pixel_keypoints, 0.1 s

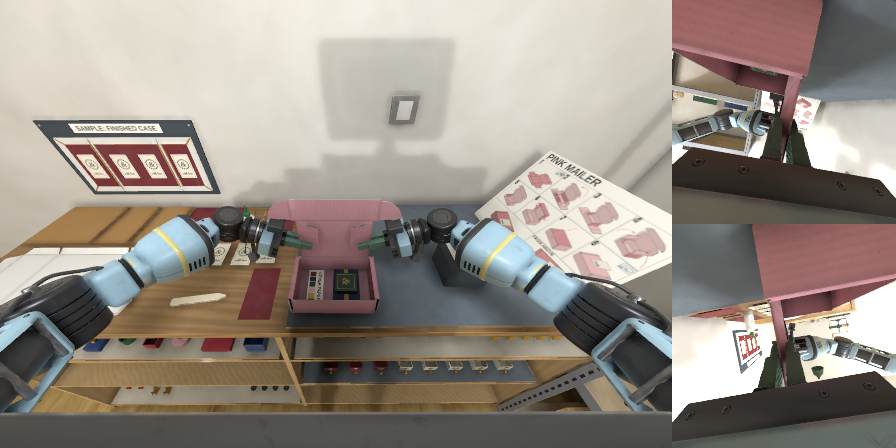R 71 53 613, -95 23 22, 1 69 -72, 7. L -76 53 614, 94 25 21, 1 -67 75, 8. Base. Head 0 41. Camera 583, 0 -75 -66

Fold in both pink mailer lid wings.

R569513500524524496524531505 L427511499472523496471531506 B500500500
